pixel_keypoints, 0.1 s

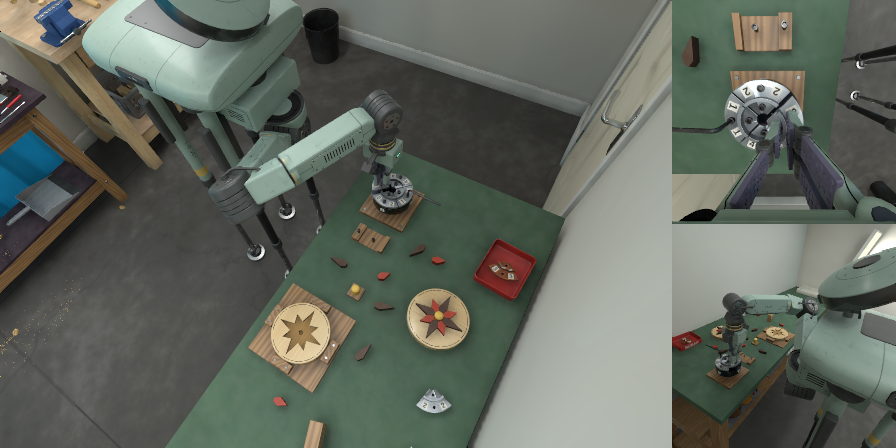R 127 -127 1059, 11 47 88, -83 -44 34, 6. Base. Camera 996, -11 -47 -87

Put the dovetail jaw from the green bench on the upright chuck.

R545391510548434510543430508
